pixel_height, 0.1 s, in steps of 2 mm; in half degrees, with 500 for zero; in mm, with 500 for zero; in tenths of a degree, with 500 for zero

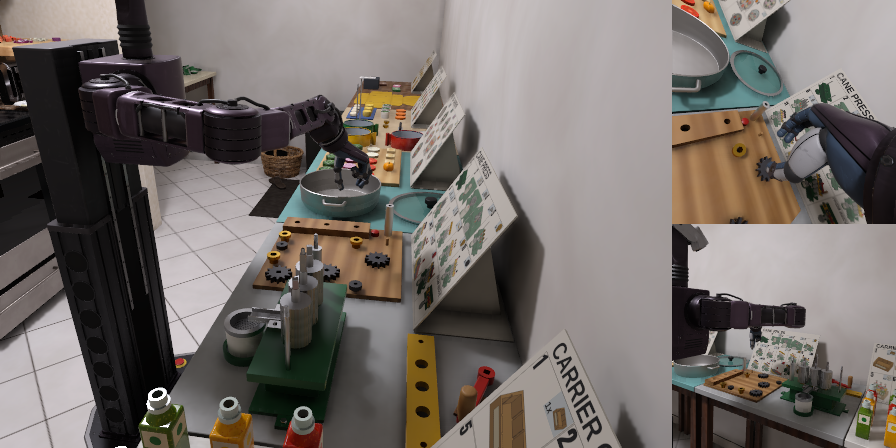R 43 390 1035, 0 100 1, 89 0 46, 36, tips 12 15 104, 20 64 105, 5 64 105, -8 34 55, -18 33 50. Base. Camera 1408, 1 43 90, 100 -2 0

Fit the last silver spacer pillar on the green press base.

R364184498500505500501t500500500l501500500 B500500500
